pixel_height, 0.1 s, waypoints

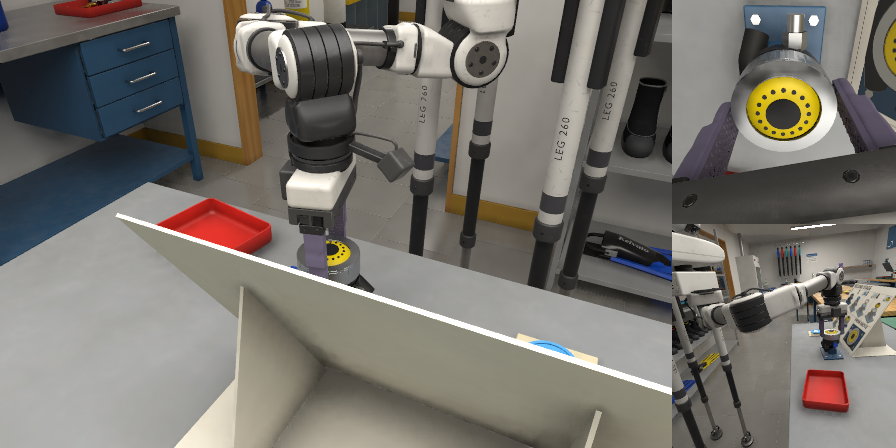R -19 362 508, 2 100 0, -25 0 -97, 73. Camera 462, -1 53 85, 100 3 0

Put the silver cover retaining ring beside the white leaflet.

R328236124500501500490
